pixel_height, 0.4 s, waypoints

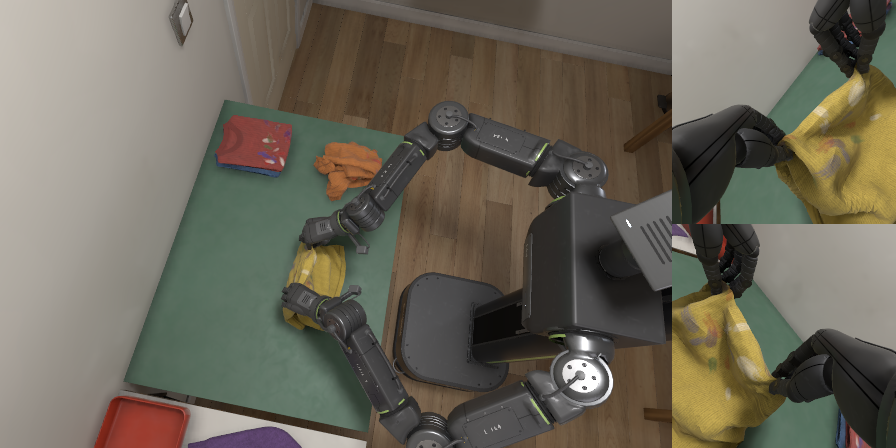R 5 1028 331, -18 98 -3, -97 -18 -15, 0, tips 14 32 105, 18 44 106, 1 45 105, -11 39 102, -23 40 92. L -23 1027 194, -15 98 9, 84 18 -52, 1, tips 13 -45 103, 16 -59 106, 3 -57 106, -11 -51 102, -23 -52 91. Base. Camera 1155, 6 93 36, 100 -7 0

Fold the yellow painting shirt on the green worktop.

R299245095501500494500t505538477i497476488m503491495r500500500l500501500 L287296095497499495499t505470480i500521493m501513495r500501499l500500500 B500500500
